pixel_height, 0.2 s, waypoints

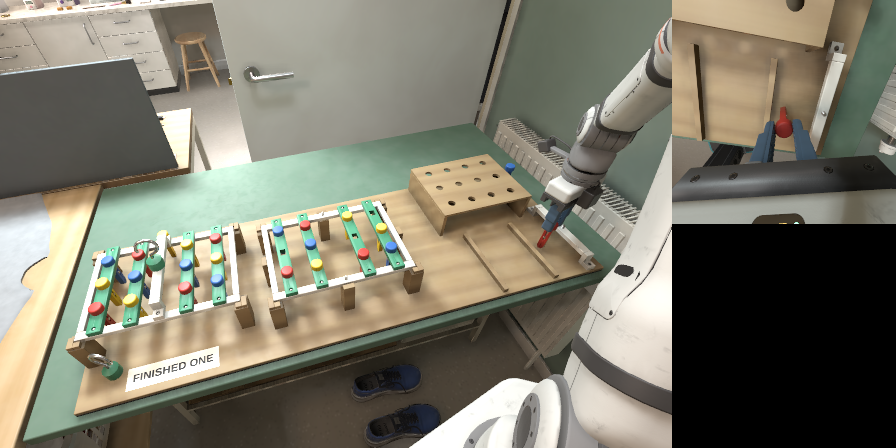R 448 540 533, 0 100 0, 87 0 50, 22. Base. Camera 632, -2 70 71, 100 3 0

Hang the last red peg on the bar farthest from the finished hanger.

R553222092500500500495 B500500500
